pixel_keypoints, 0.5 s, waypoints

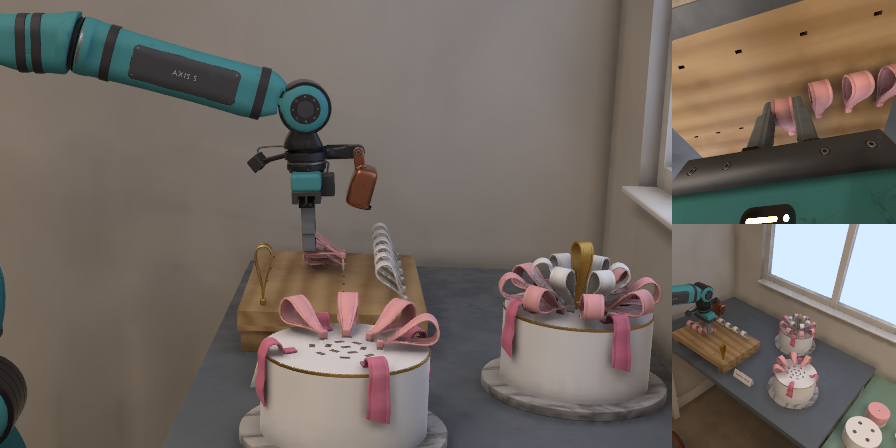R -44 29 1852, 3 98 20, 1 -20 98, 23. Base. Camera 521, 3 -98 -20

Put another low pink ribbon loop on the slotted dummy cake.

R465343442467461443468453442 B500500500
